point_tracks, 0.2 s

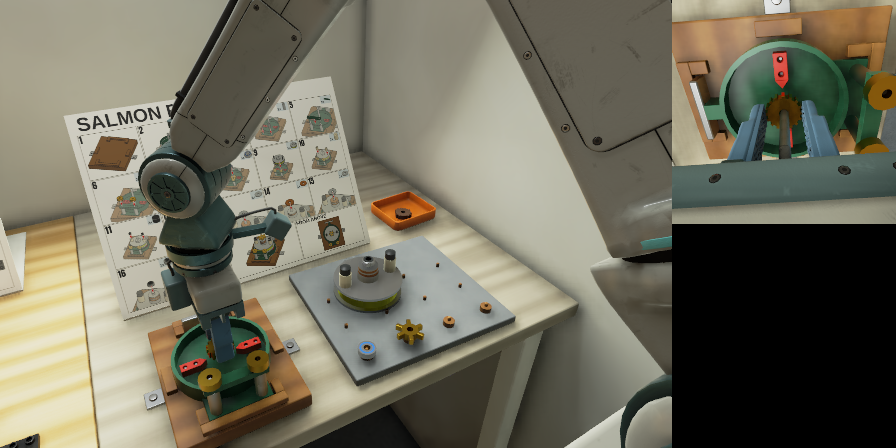R -143 142 579, 1 85 53, 48 46 -75, 32. Base. Camera 1268, -1 -85 -53
0: (202.5, 259.6, 0.516)
1: (211.9, 325.7, 0.598)
2: (224.5, 352.9, 0.560)
base: (0.000, 0.000, 0.000)

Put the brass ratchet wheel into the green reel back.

0: (204.8, 270.7, 0.522)
1: (214.8, 336.9, 0.601)
2: (225.0, 359.1, 0.570)
